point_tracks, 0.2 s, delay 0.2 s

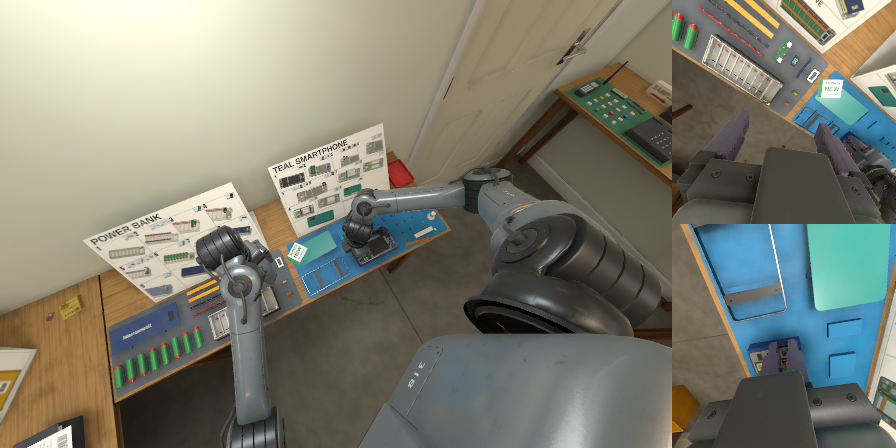R 66 99 901, 0 41 91, -46 -81 36, 13. L -219 130 665, 0 41 91, 62 -72 32, 94. Base. Head -52 66. Camera 901, 0 -41 -91
0: (355.8, 238.8, 0.791)
1: (355.4, 254.2, 0.895)
2: (351.0, 246.5, 0.907)
10: (237.1, 259.4, 0.555)
11: (268.2, 255.4, 0.683)
12: (237.5, 288.6, 0.646)
base: (0.000, 0.000, 0.000)
head: (-0.906, 1.152)

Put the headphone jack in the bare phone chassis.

0: (363.3, 234.5, 0.775)
1: (363.2, 250.6, 0.879)
2: (356.3, 242.9, 0.891)
10: (237.1, 259.4, 0.555)
11: (268.2, 255.4, 0.683)
12: (237.5, 288.7, 0.646)
